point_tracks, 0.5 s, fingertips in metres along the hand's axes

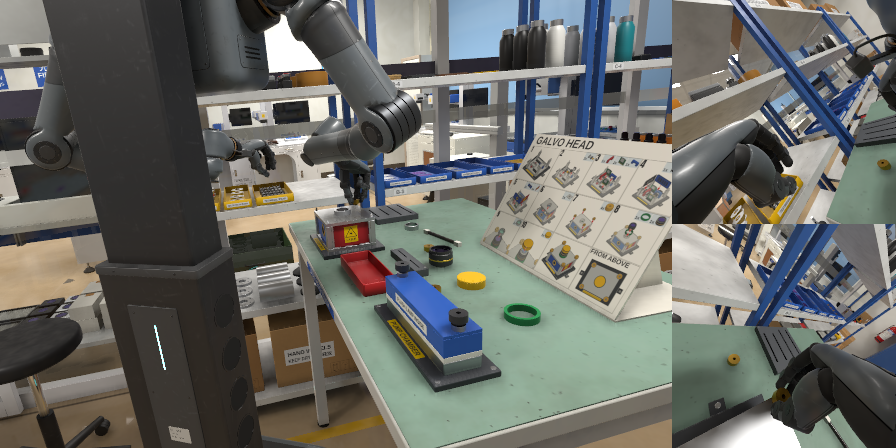R 54 -75 1218, 7 96 27, 64 -26 73, 17, tips 17 31 123, 25 63 124, 6 64 124, -13 41 58. L -203 -164 1248, 35 62 70, -32 78 -53, 12, tips 16 -32 123, 25 -61 124, 6 -61 125, -13 -40 67. Base. Camera 377, -8 -96 -28
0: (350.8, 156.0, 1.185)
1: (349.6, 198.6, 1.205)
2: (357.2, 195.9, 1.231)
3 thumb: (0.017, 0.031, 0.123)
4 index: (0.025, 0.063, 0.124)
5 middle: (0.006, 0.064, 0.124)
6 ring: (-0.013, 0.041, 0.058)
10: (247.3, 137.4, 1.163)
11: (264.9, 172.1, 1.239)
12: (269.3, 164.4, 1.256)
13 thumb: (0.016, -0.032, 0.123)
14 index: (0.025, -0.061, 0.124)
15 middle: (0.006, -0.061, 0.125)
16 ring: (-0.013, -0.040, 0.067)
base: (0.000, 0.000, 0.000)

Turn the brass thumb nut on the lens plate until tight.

0: (351.0, 155.9, 1.187)
1: (350.2, 197.5, 1.219)
2: (357.8, 196.6, 1.221)
3 thumb: (0.018, 0.041, 0.120)
4 index: (0.025, 0.062, 0.123)
5 middle: (0.006, 0.060, 0.123)
6 ring: (-0.013, 0.042, 0.057)
10: (247.5, 137.5, 1.164)
11: (265.1, 172.2, 1.240)
12: (269.5, 164.5, 1.257)
15 middle: (0.006, -0.061, 0.124)
